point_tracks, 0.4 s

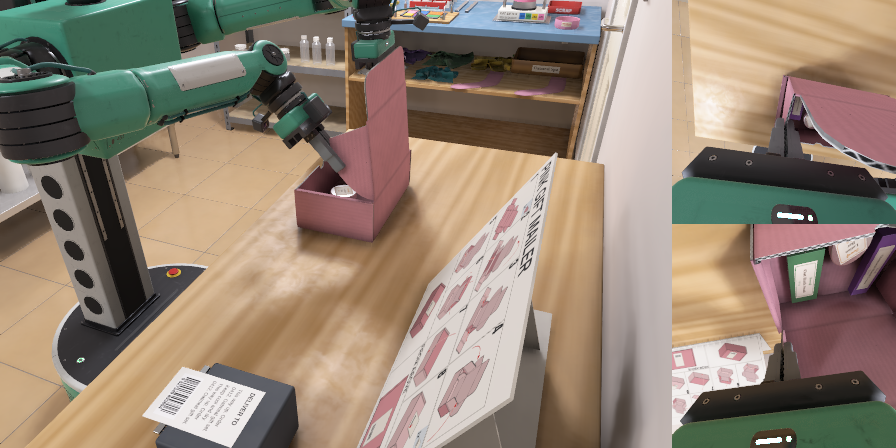R 5 -108 948, 64 75 18, 38 -51 77, 2. L 88 -257 1093, 11 85 51, -38 51 -77, 2. Base. Camera 567, -3 -84 -54
0: (293.4, 108.2, 0.926)
1: (335.2, 164.4, 0.939)
2: (340.0, 159.1, 0.956)
10: (373.4, 35.9, 1.032)
11: (376.3, 98.4, 1.084)
12: (379.7, 94.9, 1.102)
base: (0.000, 0.000, 0.000)

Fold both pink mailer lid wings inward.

0: (283.0, 122.7, 0.965)
1: (329.3, 170.5, 0.958)
2: (335.3, 164.8, 0.974)
10: (349.4, 46.7, 1.057)
11: (365.7, 106.2, 1.097)
12: (368.4, 102.7, 1.115)
